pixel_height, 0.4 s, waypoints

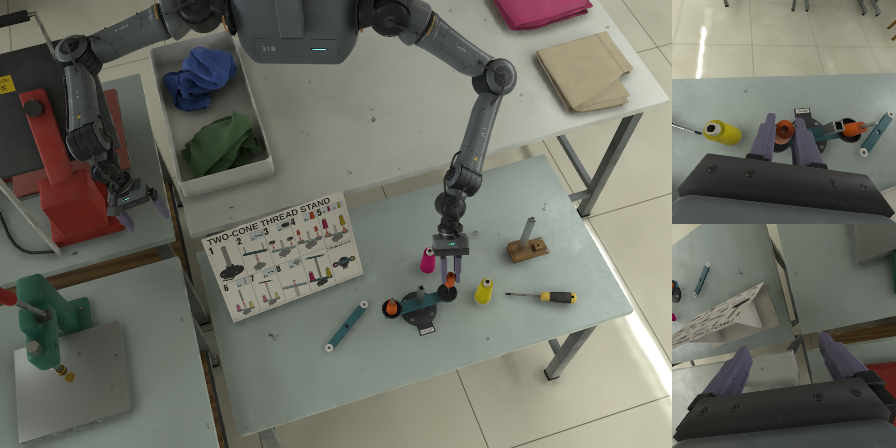R -575 1556 936, 27 94 -19, -95 23 -21, 94. L 243 1736 830, 2 73 -68, -100 0 -3, 26. Base. Camera 1899, -4 86 50, 100 4 0

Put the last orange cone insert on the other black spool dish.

R147218344 L448284119501500500494 B500500500
